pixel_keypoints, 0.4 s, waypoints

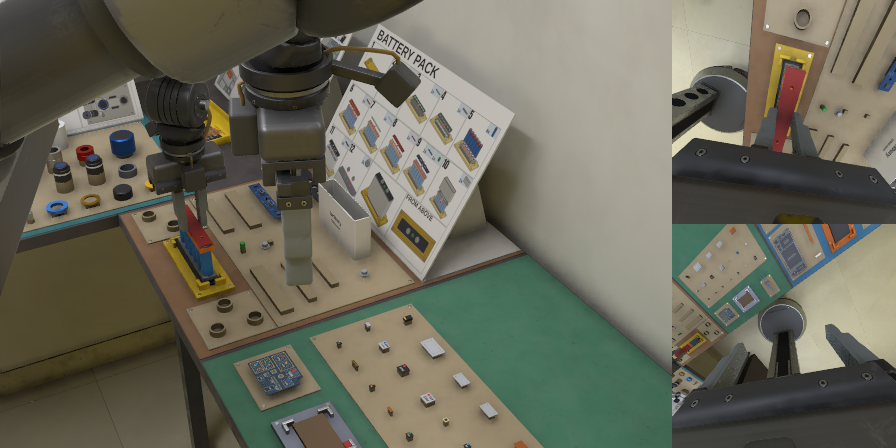R -35 2 740, 1 83 55, 10 55 -83, 110. L -229 -7 1426, 1 83 55, 90 -25 36, 21. Base. Camera 868, -1 -83 -55

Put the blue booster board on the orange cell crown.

R451305500 L349390499373482501341495498 B500500500
